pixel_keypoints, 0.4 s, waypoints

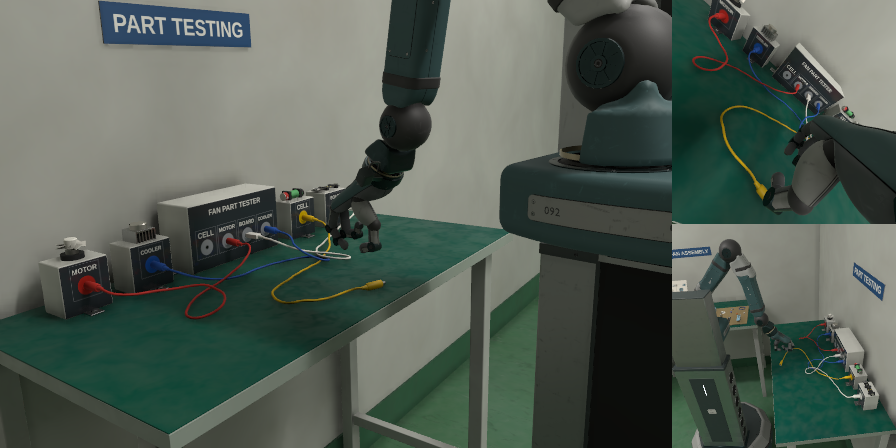R 33 48 997, 9 97 22, -68 -10 73, 18, tips 17 24 106, 17 71 108, 6 43 74. Base. Camera 1148, -3 -97 -24

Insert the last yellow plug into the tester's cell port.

R543460517552569508537561517t500500500m500500500 B500500500
